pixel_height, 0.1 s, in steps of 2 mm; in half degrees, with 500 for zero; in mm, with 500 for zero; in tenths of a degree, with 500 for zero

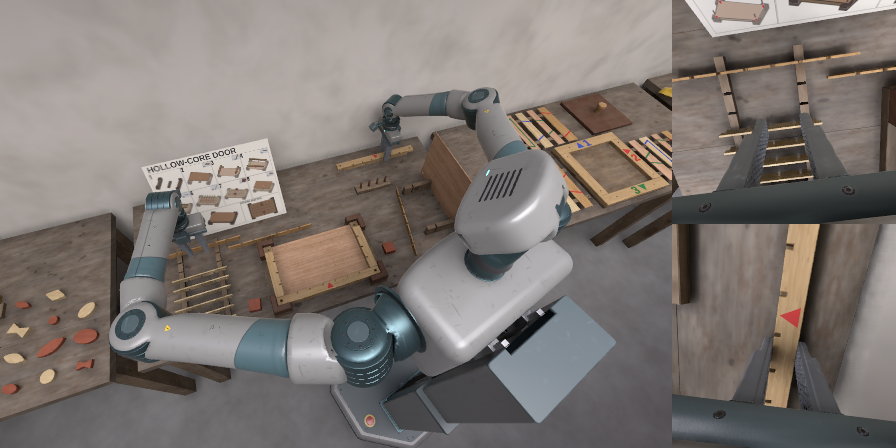R 234 1064 1011, 1 100 0, -33 0 94, 28. L -436 962 482, 0 100 0, 94 0 34, 40. Base. Camera 1904, 2 85 52, 100 -2 0

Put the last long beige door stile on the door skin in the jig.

R384146446500500500473 L197249471 B500500500
